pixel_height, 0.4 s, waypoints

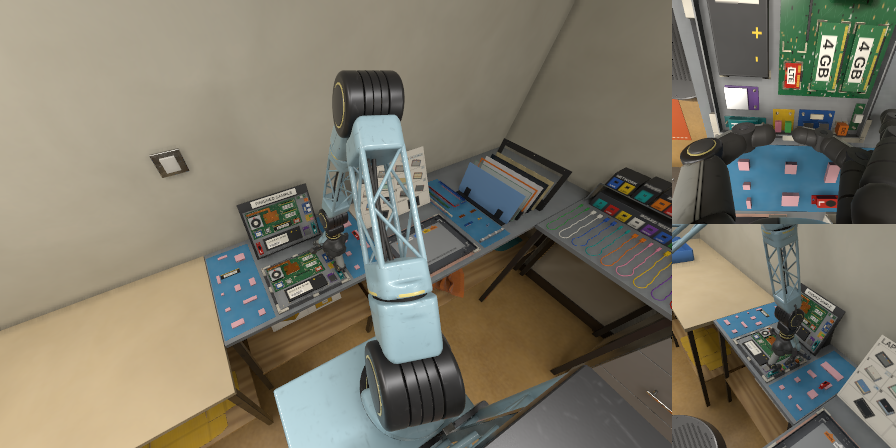R -11 912 644, 0 100 1, -47 -1 88, 20, tips 0 -23 158, 30 122 159, 0 20 161, -30 123 158. Base. Camera 935, 0 72 69, 100 0 0

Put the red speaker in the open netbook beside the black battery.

R333258035500492499516t500491500i500502499m500509499r500501499 B500500500
